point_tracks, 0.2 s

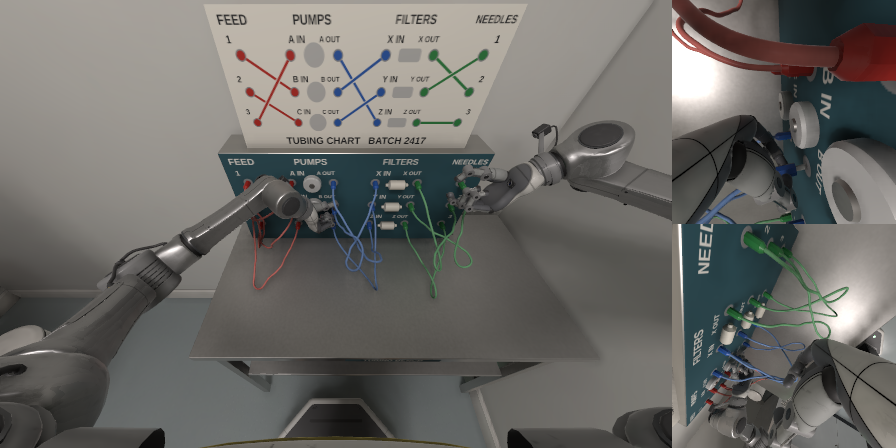R 258 -81 498, -100 -6 6, 0 70 72, 17, tips 16 27 122, 18 74 124, 7 47 80, -11 44 71. L 1 -43 741, 80 -26 55, 21 -73 -65, 2, tips 18 -38 121, 19 -64 124, 7 -49 68, -11 -47 60. Base. Head 0 46. Camera 684, 0 -69 -72
0: (507.3, 189.5, 0.491)
1: (454.4, 179.6, 0.485)
2: (448.1, 193.1, 0.512)
3: (0.016, 0.027, 0.122)
4: (0.018, 0.074, 0.124)
5: (0.007, 0.047, 0.080)
6: (-0.011, 0.044, 0.071)
10: (303.6, 219.0, 0.676)
11: (335.9, 207.4, 0.734)
12: (334.5, 212.5, 0.748)
13: (0.018, -0.038, 0.121)
14: (0.019, -0.064, 0.124)
15: (0.007, -0.049, 0.068)
16: (-0.011, -0.047, 0.060)
base: (0.000, 0.000, 0.000)
head: (0.001, 0.802)

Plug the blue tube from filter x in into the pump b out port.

0: (507.4, 189.5, 0.491)
1: (454.5, 179.5, 0.485)
2: (448.1, 193.2, 0.512)
4: (0.018, 0.074, 0.123)
5: (0.006, 0.047, 0.079)
10: (303.4, 217.6, 0.679)
11: (335.6, 206.5, 0.738)
12: (334.4, 211.2, 0.751)
13: (0.019, -0.054, 0.115)
14: (0.022, -0.047, 0.115)
